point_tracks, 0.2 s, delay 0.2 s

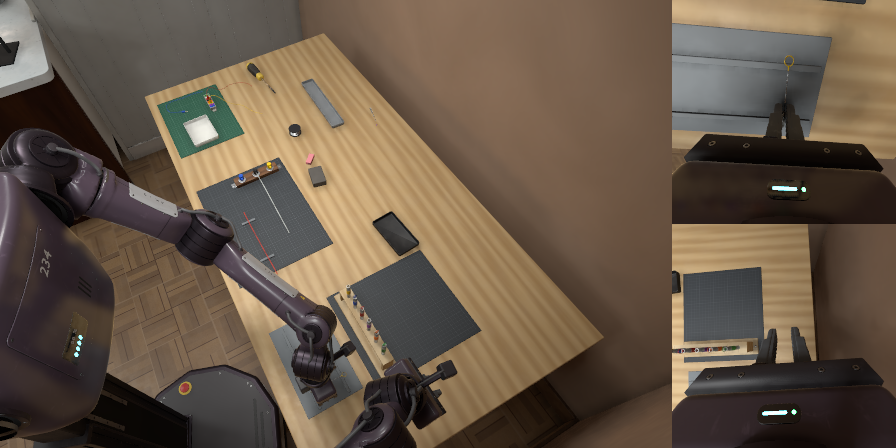R 187 322 852, 49 23 84, 50 72 -48, 20. L -39 393 1043, 5 55 83, 46 73 -51, 5. Base. Camera 1905, -5 -55 -83
0: (408.6, 392.5, 0.751)
1: (423.6, 377.3, 0.861)
2: (435.8, 395.6, 0.842)
10: (314.7, 372.5, 0.943)
11: (321.3, 390.5, 1.037)
12: (316.8, 381.0, 1.049)
base: (0.000, 0.000, 0.000)

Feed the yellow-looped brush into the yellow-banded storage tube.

0: (394.6, 382.0, 0.756)
1: (404.3, 360.3, 0.872)
2: (416.1, 377.9, 0.859)
10: (305.0, 353.4, 0.918)
11: (316.4, 375.0, 1.009)
12: (313.2, 364.5, 1.024)
